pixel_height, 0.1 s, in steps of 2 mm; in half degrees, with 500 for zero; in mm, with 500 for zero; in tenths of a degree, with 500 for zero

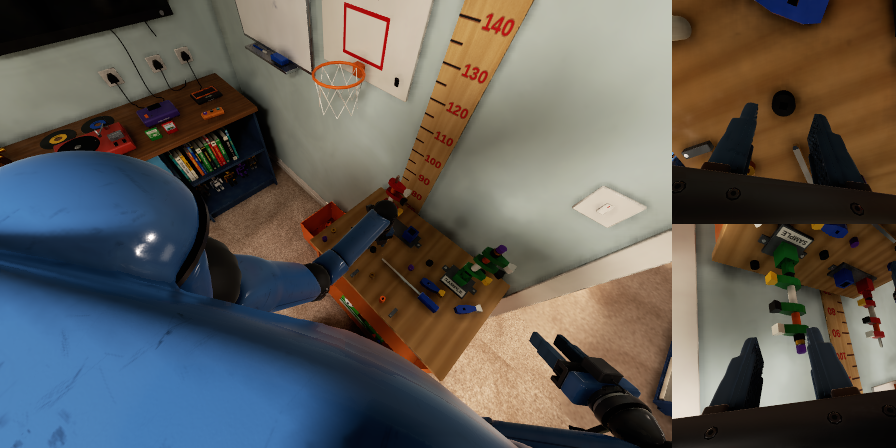R 474 565 44, 8 64 76, -99 0 11, 42. L 157 813 415, 0 100 0, 99 0 17, 48. Base. Camera 1593, 0 85 53, 100 0 0

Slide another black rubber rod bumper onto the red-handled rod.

R548341514 L373246377500498500500 B500500500
